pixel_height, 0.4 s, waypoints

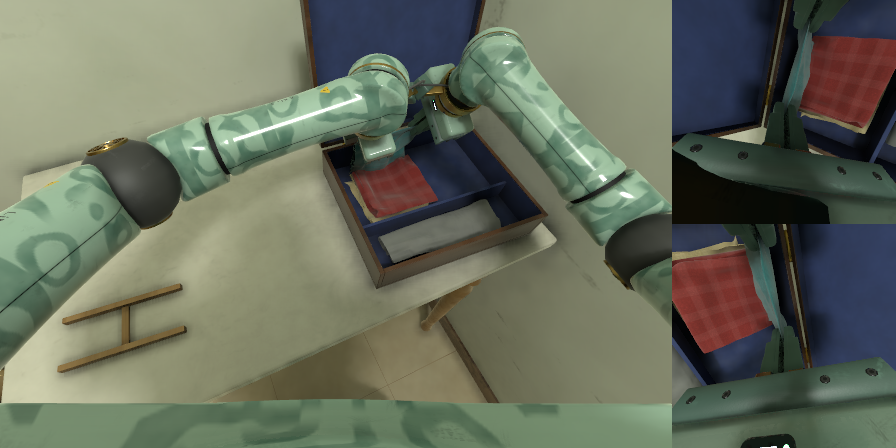R 154 427 485, -23 87 45, -30 -50 81, 3. L 57 426 451, 4 84 54, 30 51 -81, 3. Base. Head 0 58. Camera 567, 0 85 53, 100 0 0

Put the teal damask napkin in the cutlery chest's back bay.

R426157109505500502501 L377170111505500502501 B500500500
